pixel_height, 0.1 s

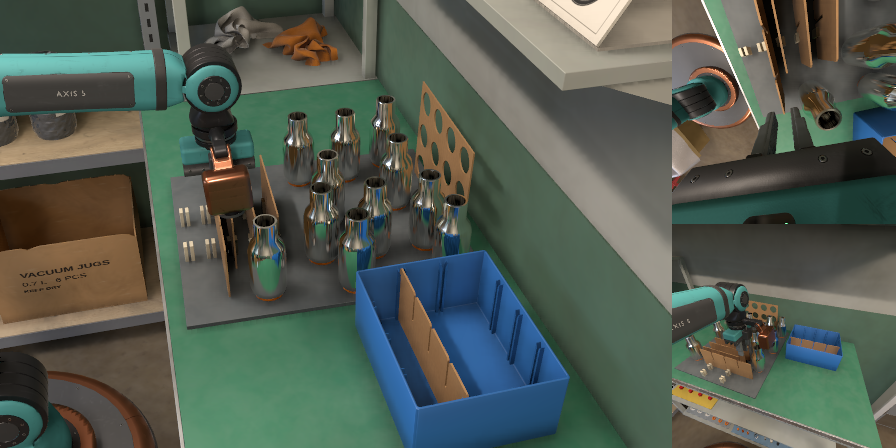R -185 748 1081, 0 100 -1, 97 0 23, 20. Base. Camera 937, 0 59 81, 100 0 0

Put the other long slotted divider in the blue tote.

R219202186501500501500 B500500500
